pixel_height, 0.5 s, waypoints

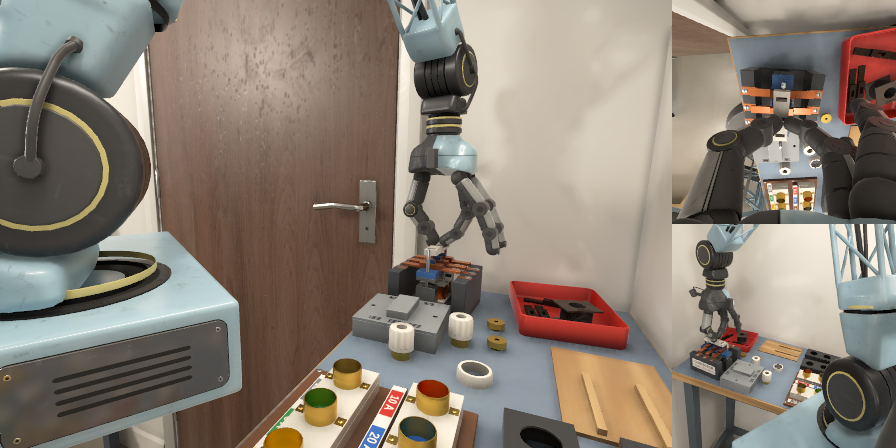R 189 131 655, 2 100 -1, 84 -2 -54, 0, tips 0 -14 175, 30 95 176, 0 9 176, -30 94 176. Camera 264, 0 17 99, 100 0 0

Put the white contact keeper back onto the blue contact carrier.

R439237129500500500500t500515493i500500500m500477488r500500500
